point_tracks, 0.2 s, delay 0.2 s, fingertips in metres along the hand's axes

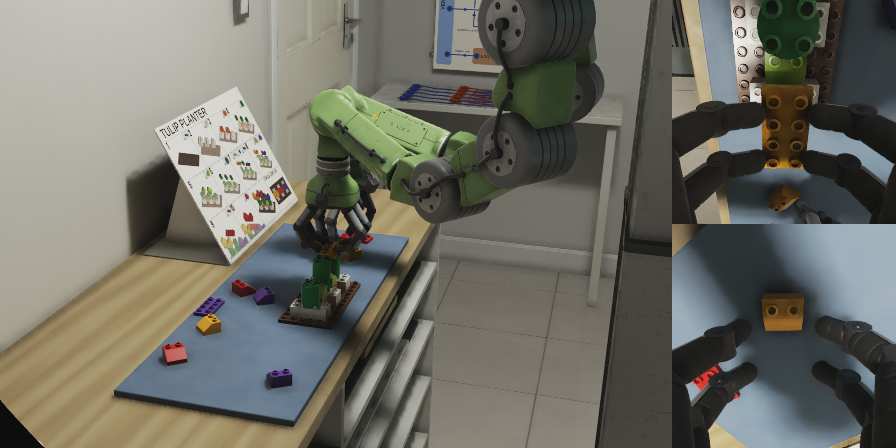R 17 21 1896, -2 94 34, -77 21 -60, 43, tips 18 -29 147, 18 30 147, -18 29 147, -18 -29 146. L -7 49 1729, -1 93 36, -96 -11 24, 26, tips 19 22 130, 18 -20 130, -18 -20 130, -18 21 130. Base. Camera 724, 1 -94 -34
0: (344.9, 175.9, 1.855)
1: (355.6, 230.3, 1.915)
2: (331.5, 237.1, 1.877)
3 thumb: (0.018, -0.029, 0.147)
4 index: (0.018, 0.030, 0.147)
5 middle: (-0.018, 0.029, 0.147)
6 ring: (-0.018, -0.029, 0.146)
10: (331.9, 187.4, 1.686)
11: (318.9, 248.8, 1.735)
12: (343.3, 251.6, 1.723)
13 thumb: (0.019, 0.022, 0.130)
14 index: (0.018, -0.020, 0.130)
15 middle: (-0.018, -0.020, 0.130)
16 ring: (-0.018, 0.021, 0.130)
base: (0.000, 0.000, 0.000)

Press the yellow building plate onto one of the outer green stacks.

0: (344.9, 175.9, 1.855)
1: (355.6, 230.3, 1.915)
2: (331.6, 237.1, 1.877)
3 thumb: (0.018, -0.030, 0.147)
5 middle: (-0.018, 0.028, 0.147)
10: (332.1, 191.9, 1.689)
11: (322.9, 253.6, 1.735)
12: (339.6, 255.5, 1.727)
13 thumb: (0.019, 0.018, 0.128)
14 index: (0.018, -0.011, 0.126)
15 middle: (-0.018, -0.011, 0.126)
16 ring: (-0.018, 0.010, 0.125)
